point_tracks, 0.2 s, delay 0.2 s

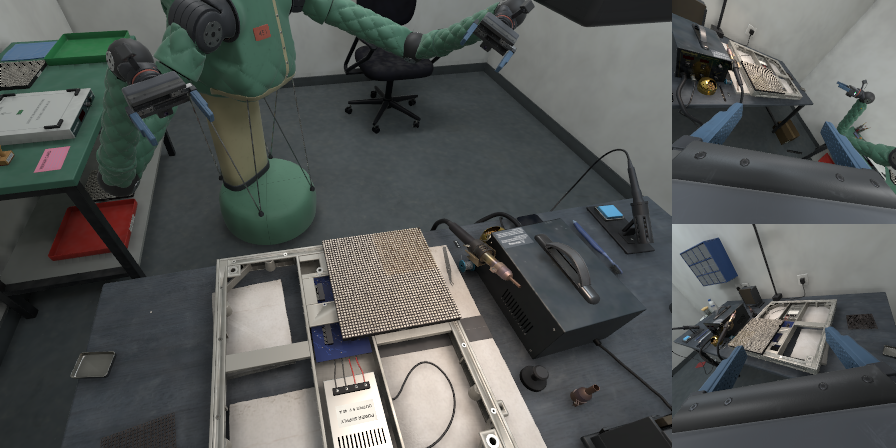R -307 -195 686, 63 74 -25, -76 51 -41, 110. L 399 -465 942, -55 75 -36, -80 -60 -2, 110. Camera 727, 2 -67 -74
0: (150.4, 86.5, 0.716)
1: (209.9, 112.7, 0.713)
2: (148.1, 138.1, 0.659)
10: (498.3, 28.5, 0.986)
11: (462.6, 37.9, 0.941)
12: (500.3, 67.0, 0.944)

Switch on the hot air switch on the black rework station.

0: (150.3, 86.2, 0.717)
1: (209.8, 112.3, 0.713)
2: (148.0, 137.7, 0.659)
10: (497.1, 38.0, 0.978)
11: (469.9, 55.3, 0.932)
12: (496.9, 73.5, 0.936)
